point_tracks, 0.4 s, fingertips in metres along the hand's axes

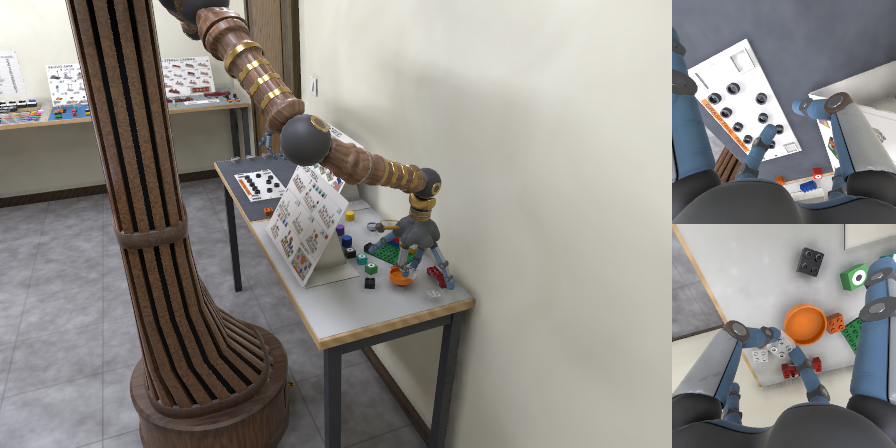R 218 133 1469, -8 86 51, 60 -37 71, 24, tips 0 -21 177, 133 0 168, 0 23 178, -132 0 168. L -251 -316 2268, 0 89 45, 71 -32 63, 40, tips 0 30 179, 146 0 157, 0 -30 178, -146 0 157. Base. Camera 864, 0 -89 -45
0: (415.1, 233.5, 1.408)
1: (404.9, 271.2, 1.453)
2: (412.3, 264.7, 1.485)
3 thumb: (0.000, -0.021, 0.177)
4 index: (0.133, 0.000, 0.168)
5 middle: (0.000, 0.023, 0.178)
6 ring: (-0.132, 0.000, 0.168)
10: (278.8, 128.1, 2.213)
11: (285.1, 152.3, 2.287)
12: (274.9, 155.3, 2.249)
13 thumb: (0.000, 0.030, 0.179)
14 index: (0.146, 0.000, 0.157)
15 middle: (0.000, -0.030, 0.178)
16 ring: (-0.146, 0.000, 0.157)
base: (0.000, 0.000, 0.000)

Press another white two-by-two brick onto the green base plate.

0: (403.4, 217.5, 1.507)
1: (394.9, 251.9, 1.559)
2: (400.2, 248.4, 1.579)
3 thumb: (0.000, 0.008, 0.158)
4 index: (0.126, 0.000, 0.173)
5 middle: (0.000, -0.020, 0.146)
6 ring: (-0.118, 0.000, 0.176)
10: (279.0, 128.2, 2.215)
11: (285.3, 152.4, 2.288)
12: (275.0, 155.4, 2.250)
13 thumb: (0.000, 0.030, 0.178)
14 index: (0.145, 0.000, 0.158)
16 ring: (-0.146, 0.000, 0.158)
